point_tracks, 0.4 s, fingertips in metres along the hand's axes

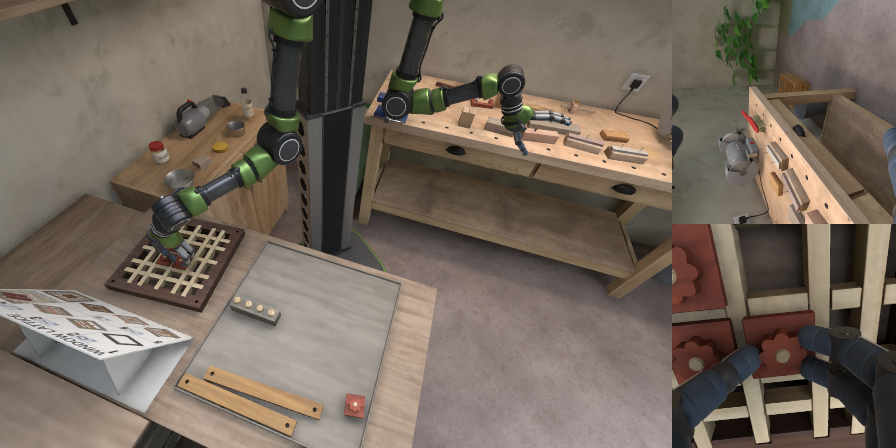R -487 110 983, 1 67 74, 97 16 -15, 23, tips 0 -24 145, 12 17 145, -12 17 146. L 689 -288 1041, 85 50 16, -43 50 75, 126, tips 0 75 145, 12 -74 147, -12 -74 147. Base. Camera 882, 4 -66 -75
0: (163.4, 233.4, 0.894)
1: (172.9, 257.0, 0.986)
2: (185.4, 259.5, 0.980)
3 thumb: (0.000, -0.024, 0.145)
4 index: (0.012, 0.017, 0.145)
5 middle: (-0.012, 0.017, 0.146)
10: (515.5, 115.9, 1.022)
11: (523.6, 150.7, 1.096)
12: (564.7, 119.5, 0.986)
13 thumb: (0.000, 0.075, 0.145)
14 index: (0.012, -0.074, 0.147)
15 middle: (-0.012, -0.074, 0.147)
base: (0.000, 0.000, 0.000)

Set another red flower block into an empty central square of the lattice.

0: (163.3, 233.8, 0.895)
1: (171.8, 257.1, 0.988)
2: (186.4, 260.1, 0.980)
3 thumb: (0.000, -0.028, 0.145)
4 index: (0.012, 0.022, 0.146)
5 middle: (-0.012, 0.022, 0.146)
